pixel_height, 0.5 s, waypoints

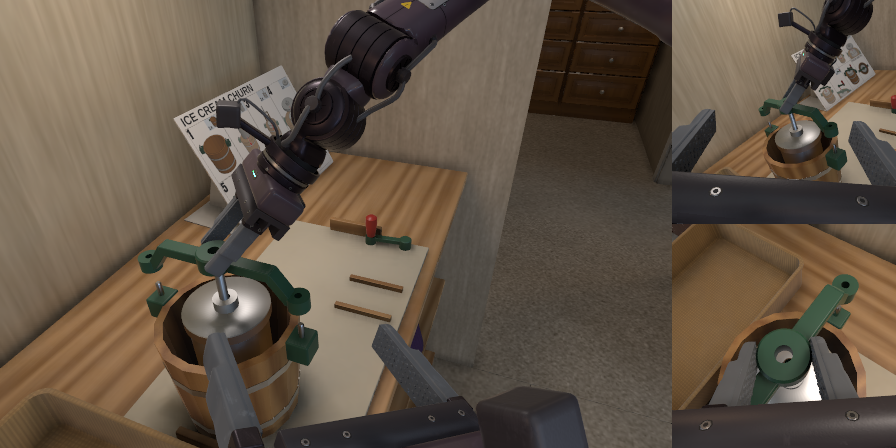R -151 333 438, -67 71 -22, -31 0 95, 43. L -21 233 199, -43 7 90, 85 36 38, 110. Camera 615, -1 56 83, 100 2 0

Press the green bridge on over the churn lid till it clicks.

R220276241501500500490 L311350382500500500500
